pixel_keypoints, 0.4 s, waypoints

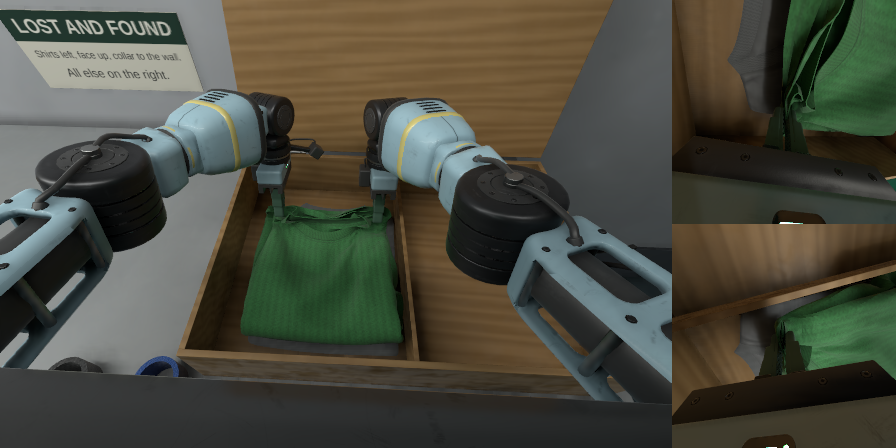R 90 -20 675, -1 80 60, -3 60 -80, 7. L -125 -33 688, -2 80 60, -4 60 -80, 5. Base. Head 3 52. Camera 587, 0 -62 -78

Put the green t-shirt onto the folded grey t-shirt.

R547413505541481505540489514 L439406502443482510445475502
